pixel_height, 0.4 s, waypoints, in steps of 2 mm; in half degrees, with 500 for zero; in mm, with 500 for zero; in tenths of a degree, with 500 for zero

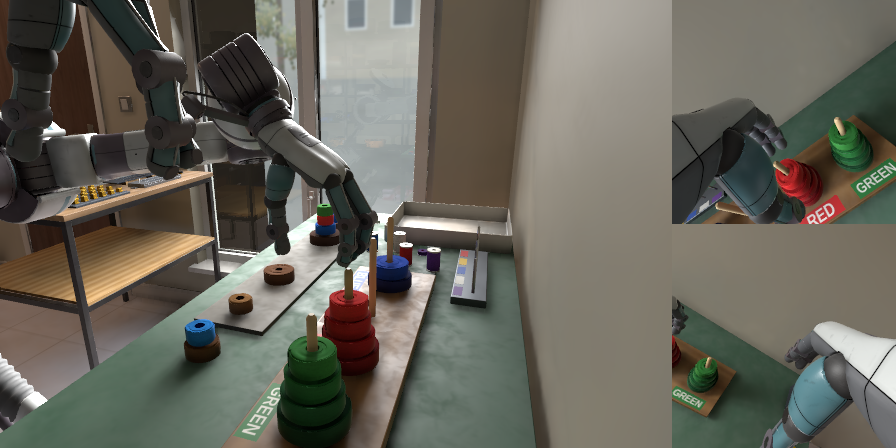R -174 32 316, 0 100 0, 94 0 -33, 119, tips 21 -14 152, 30 130 154, 6 130 155. L -32 198 549, 1 100 -1, -91 1 42, 75, tips 21 -10 153, 30 -106 154, 5 -106 154. Base. Camera 1246, 0 29 96, 100 1 0

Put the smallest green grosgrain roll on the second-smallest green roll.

R092140607t500500500 L317220518501488501501t500500500i500500500m500500500 B500500500
